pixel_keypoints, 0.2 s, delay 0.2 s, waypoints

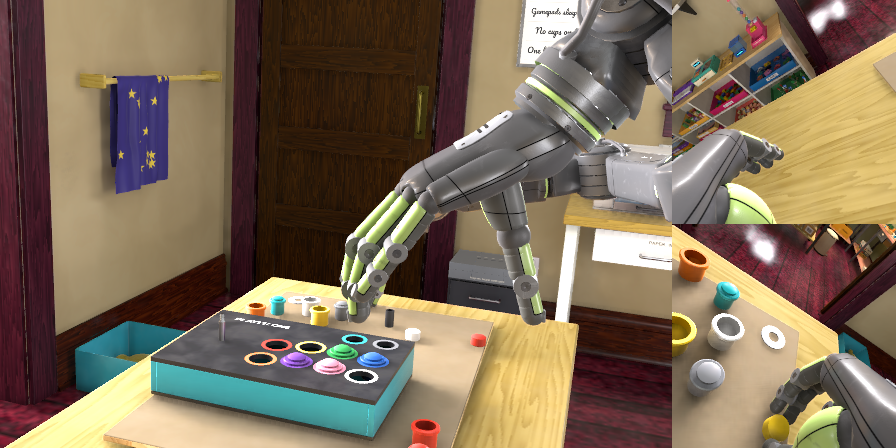R 51 132 1374, -5 98 21, -87 -15 47, 21, tips 15 29 125, 24 66 125, 6 64 125, -10 40 66, -21 39 59. L 76 54 528, -5 97 23, 100 6 -6, 96, tips 15 12 123, 21 -106 124, 4 -106 125, -13 -107 122, -28 -104 102. Base. Camera 461, 5 -97 -23

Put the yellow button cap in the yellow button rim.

R531497496533596499521592493t500502500i500496500m500499500r500500500l499500500 L624356500693623500526606500 B500500500
